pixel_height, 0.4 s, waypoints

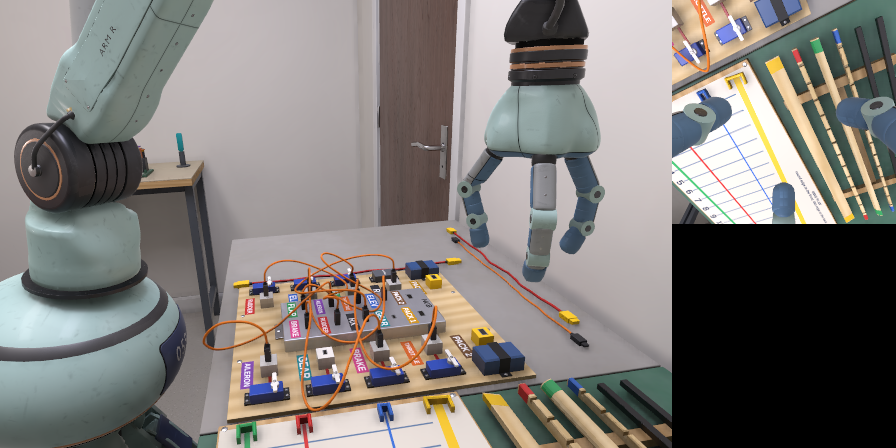R 179 160 400, 0 100 0, 70 0 -72, 80, tips 0 -48 147, 41 24 146, -42 24 147. Base. Camera 367, -1 31 95, 100 4 0

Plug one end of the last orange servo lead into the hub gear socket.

R548244188499419500482t500504499i490494499m510494499 B500500500
